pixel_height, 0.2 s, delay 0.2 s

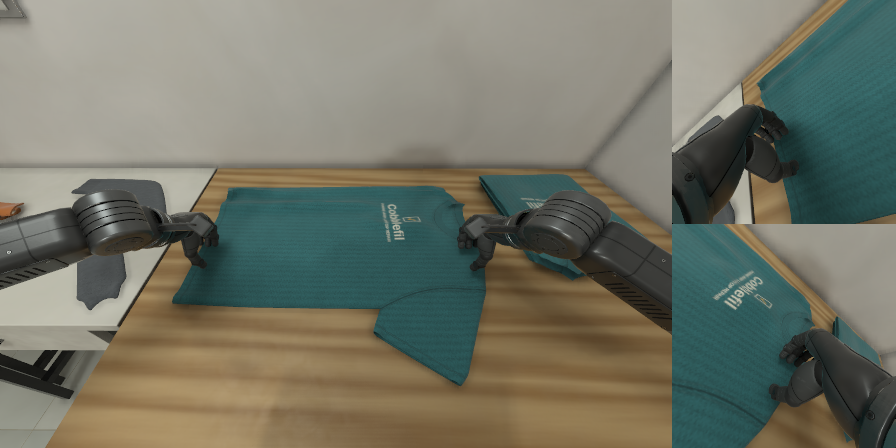R 293 431 344, 0 100 0, 0 0 100, 44, tips 15 17 124, 21 77 125, 4 77 126, -12 77 122, -28 79 109. L -284 431 350, 0 100 1, 0 1 -100, 44, tips 15 -17 124, 21 -77 125, 4 -76 126, -12 -76 122, -28 -79 109. Base. Head 0 35. Camera 467, 0 70 71, 100 0 0

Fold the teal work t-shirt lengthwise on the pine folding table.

R467256023500500501499t500500500i500501500m500500500l500499500 L208254023500500501499t500500500i500500500m500500500l500500501 B500500500 E500500
